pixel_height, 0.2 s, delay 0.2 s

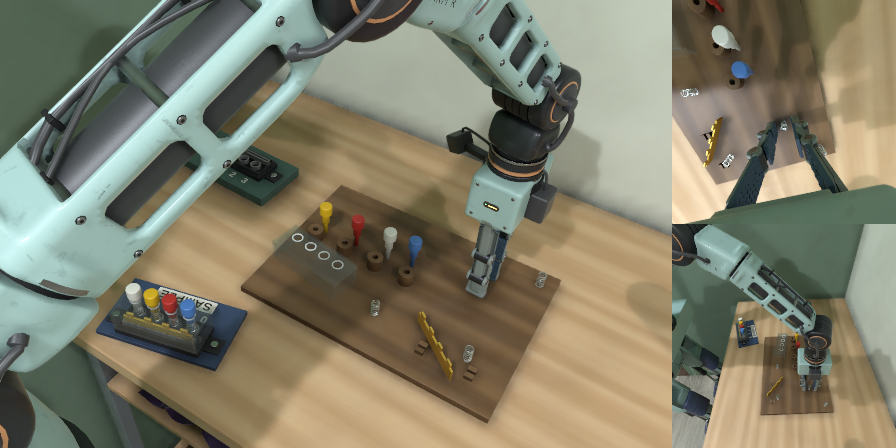R 215 638 580, 0 100 0, 58 0 81, 26. Base. Camera 676, 2 69 72, 100 -3 0

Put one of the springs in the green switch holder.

R483274035 B500500500
